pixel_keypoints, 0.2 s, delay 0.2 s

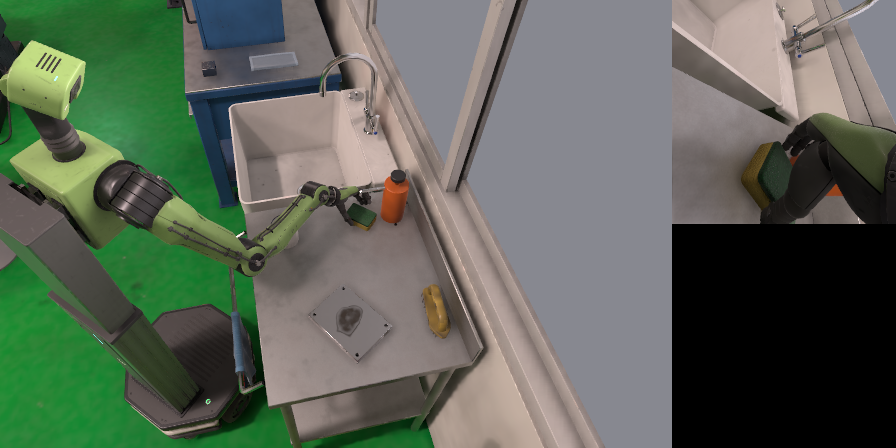R 70 -42 1560, 49 66 56, 46 -75 48, 78, tips 15 0 124, 21 93 126, 4 93 125, -13 94 122. Camera 2120, 1 -60 -80

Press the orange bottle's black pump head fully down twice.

R501415460515466467524445456t500518500i500481500m500480500r500481500
